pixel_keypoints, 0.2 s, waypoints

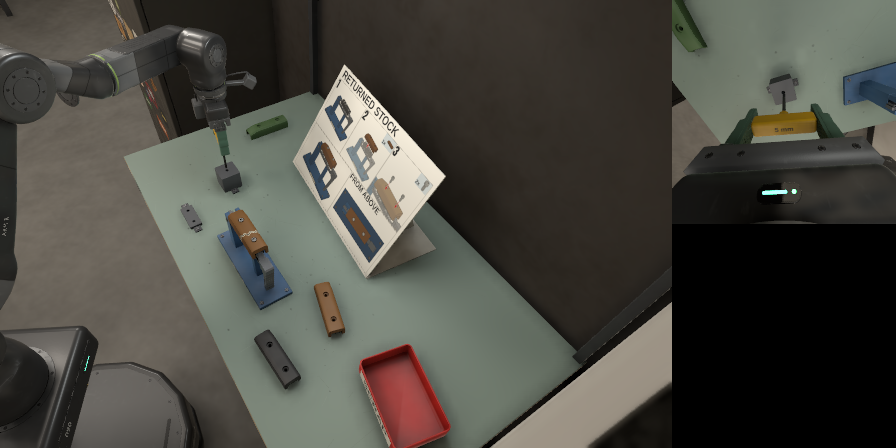R -277 -203 1073, -3 66 75, 37 70 -61, 75. Base. Camera 865, 2 -63 -78

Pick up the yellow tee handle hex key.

R372289450384341455379376454 B500500500
